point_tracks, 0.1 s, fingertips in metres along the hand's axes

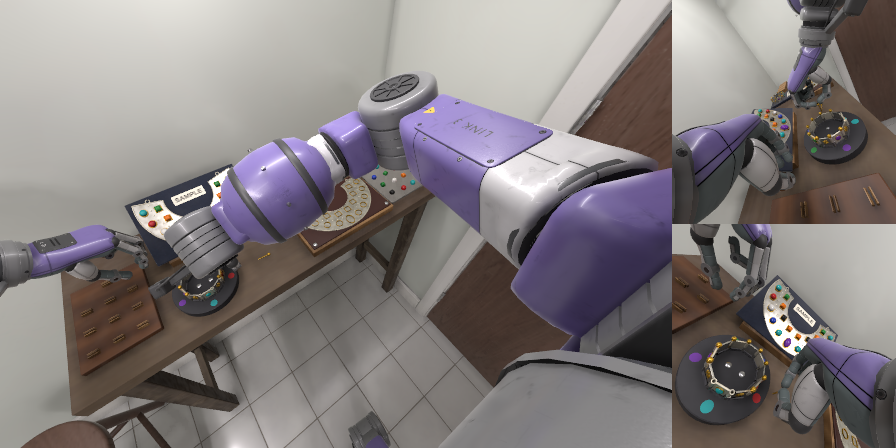R -210 69 534, 12 55 83, -56 -65 51, 0, tips 18 36 107, 19 53 108, 7 43 69, -10 41 61. L -385 83 489, 12 48 87, -60 73 -32, 15, tips 15 -32 124, 23 -62 125, 6 -62 125, -10 -40 66. Base. Head -34 52. Camera 509, 0 -62 -79
0: (201.9, 225.0, 0.435)
1: (235.1, 260.2, 0.529)
2: (231.6, 253.2, 0.539)
3 thumb: (0.018, 0.036, 0.107)
4 index: (0.019, 0.053, 0.108)
5 middle: (0.007, 0.043, 0.069)
6 ring: (-0.010, 0.041, 0.061)
10: (66.6, 239.8, 0.384)
11: (123.4, 274.1, 0.483)
12: (139.0, 259.6, 0.494)
13 thumb: (0.015, -0.032, 0.124)
14 index: (0.023, -0.062, 0.125)
15 middle: (0.006, -0.062, 0.125)
16 ring: (-0.010, -0.040, 0.066)
base: (0.000, 0.000, 0.000)
head: (-0.590, 0.903)

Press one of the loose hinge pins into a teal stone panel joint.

0: (200.9, 220.4, 0.427)
1: (234.9, 256.9, 0.521)
2: (231.4, 249.9, 0.532)
3 thumb: (0.018, 0.037, 0.105)
4 index: (0.020, 0.052, 0.107)
10: (66.7, 239.8, 0.384)
11: (123.5, 274.0, 0.483)
12: (139.0, 259.6, 0.494)
14 index: (0.023, -0.061, 0.125)
15 middle: (0.006, -0.061, 0.125)
16 ring: (-0.010, -0.040, 0.065)
